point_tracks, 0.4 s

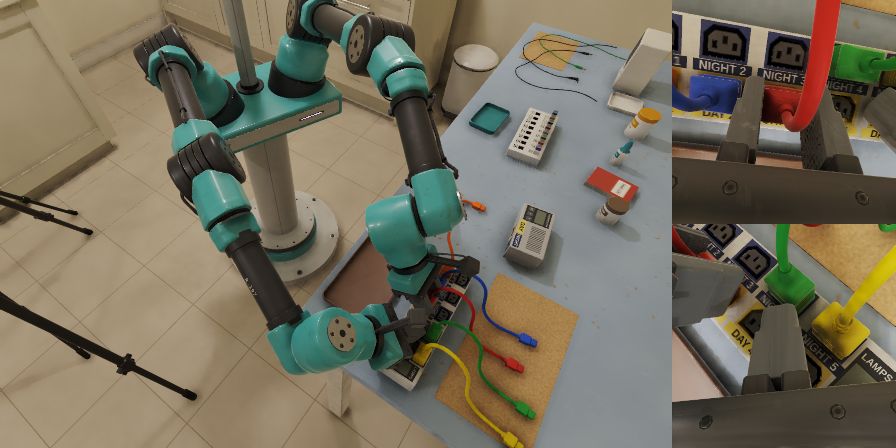R 138 196 680, 80 12 59, 30 77 -56, 0. L 172 138 711, 42 73 53, -57 67 -48, 29. Camera 1554, 0 -59 -81
0: (361.1, 336.6, 0.609)
1: (409.8, 327.4, 0.685)
2: (414.5, 337.8, 0.674)
10: (406.2, 252.5, 0.647)
11: (420.7, 307.0, 0.700)
12: (432.5, 287.1, 0.723)

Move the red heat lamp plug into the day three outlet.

0: (362.6, 338.9, 0.625)
1: (409.0, 329.5, 0.703)
2: (413.6, 339.9, 0.692)
10: (404.9, 259.7, 0.665)
11: (422.0, 306.2, 0.725)
12: (426.7, 298.2, 0.735)
